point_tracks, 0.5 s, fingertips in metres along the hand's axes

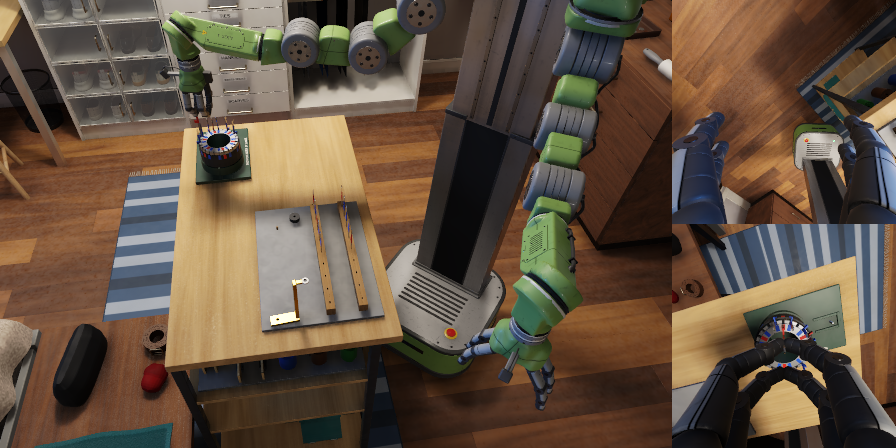R -391 -326 1499, 1 67 75, 10 -74 66, 0, tips 18 -5 145, 18 6 146, -18 4 145, -18 -5 145. L 306 270 934, 0 68 74, -82 -43 39, 126, tips 18 74 147, 18 -74 147, -18 -74 147, -18 74 147. Base. Camera 1908, 0 -68 -74
0: (191.7, 74.7, 1.410)
1: (199.8, 113.1, 1.493)
2: (201.7, 109.0, 1.506)
3 thumb: (0.018, -0.005, 0.145)
4 index: (0.018, 0.006, 0.146)
5 middle: (-0.018, 0.004, 0.145)
6 ring: (-0.018, -0.005, 0.145)
10: (521.6, 338.4, 0.845)
11: (466.8, 351.2, 0.962)
12: (543.0, 394.5, 0.905)
13 thumb: (0.018, 0.074, 0.147)
14 index: (0.018, -0.074, 0.147)
15 middle: (-0.018, -0.074, 0.147)
16 ring: (-0.018, 0.074, 0.147)
base: (0.000, 0.000, 0.000)

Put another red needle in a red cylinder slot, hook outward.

0: (190.3, 78.4, 1.416)
1: (198.6, 116.0, 1.500)
2: (200.5, 111.8, 1.513)
3 thumb: (0.019, 0.019, 0.130)
4 index: (0.018, -0.030, 0.121)
5 middle: (-0.018, -0.029, 0.120)
6 ring: (-0.018, 0.029, 0.120)
10: (521.6, 338.8, 0.845)
11: (466.7, 351.4, 0.962)
12: (542.9, 394.8, 0.905)
